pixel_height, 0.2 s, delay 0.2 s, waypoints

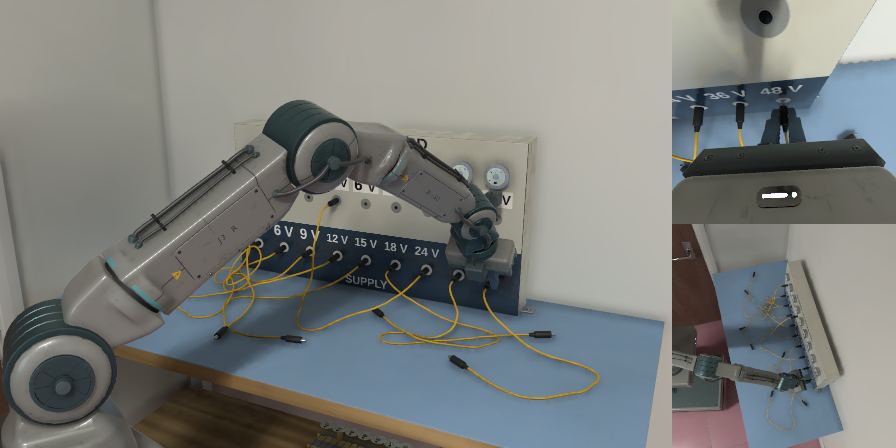R 273 471 1171, 30 76 57, 88 1 -47, 11. Base. Camera 545, -1 29 96, 100 2 0

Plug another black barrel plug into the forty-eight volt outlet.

R489278075500500500489 B500500500
